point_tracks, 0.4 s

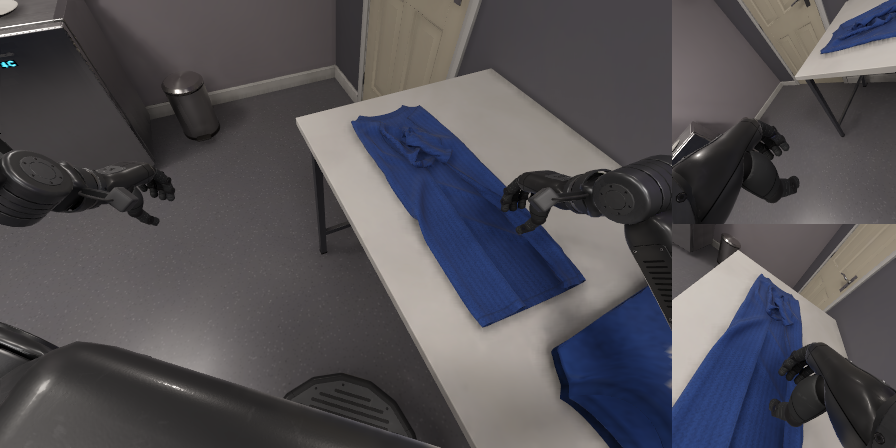R 345 -14 594, 1 57 82, -12 -81 57, 37, tips 15 21 124, 21 73 125, 4 73 125, -12 74 122, -28 76 109. L -335 -32 587, 2 50 87, -18 86 -49, 40, tips 15 -19 125, 21 -74 125, 4 -74 126, -12 -75 122, -28 -77 109. Base. Head 15 54. Camera 1425, 0 -57 -82
0: (549.6, 171.8, 0.495)
1: (521.2, 228.1, 0.578)
2: (507.8, 204.4, 0.610)
3: (0.015, 0.021, 0.124)
4: (0.021, 0.073, 0.125)
5: (0.004, 0.073, 0.125)
6: (-0.012, 0.074, 0.122)
7: (-0.028, 0.076, 0.109)
10: (119.1, 164.2, 0.482)
11: (151.7, 219.4, 0.572)
12: (165.9, 193.3, 0.601)
13: (0.015, -0.019, 0.125)
14: (0.021, -0.074, 0.125)
15: (0.004, -0.074, 0.126)
16: (-0.012, -0.075, 0.122)
17: (-0.028, -0.077, 0.109)
base: (0.000, 0.000, 0.000)
head: (0.260, 0.950)

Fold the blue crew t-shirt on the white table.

0: (598.9, 192.1, 0.486)
1: (567.0, 246.7, 0.568)
2: (543.0, 221.1, 0.601)
3: (0.015, 0.019, 0.124)
4: (0.021, 0.075, 0.125)
5: (0.004, 0.075, 0.125)
6: (-0.013, 0.076, 0.122)
7: (-0.028, 0.078, 0.109)
10: (119.3, 164.2, 0.482)
11: (151.9, 219.5, 0.571)
12: (166.1, 193.4, 0.600)
17: (-0.027, -0.077, 0.109)
head: (0.258, 0.950)
